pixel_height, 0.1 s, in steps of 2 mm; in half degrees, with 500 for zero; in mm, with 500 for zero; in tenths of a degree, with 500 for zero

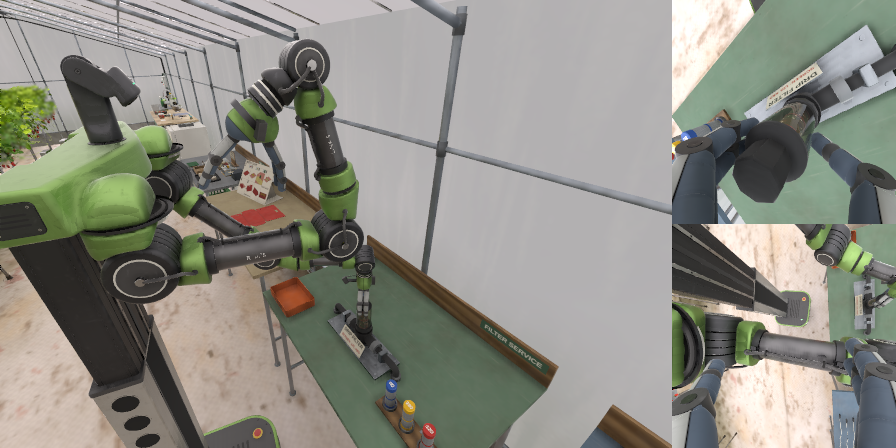R -181 210 553, -31 95 6, 82 23 53, 126, tips 0 -75 146, 12 74 147, -12 74 147. L 85 873 887, -4 94 -33, 12 33 94, 55, tips 0 36 145, 12 -34 146, -12 -37 146. Base. Camera 1051, -1 49 87, 100 3 0

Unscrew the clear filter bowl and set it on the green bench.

R244181421i500500500m500500500 L362307090500425500484t500461485i500530491m500533491 B500500500
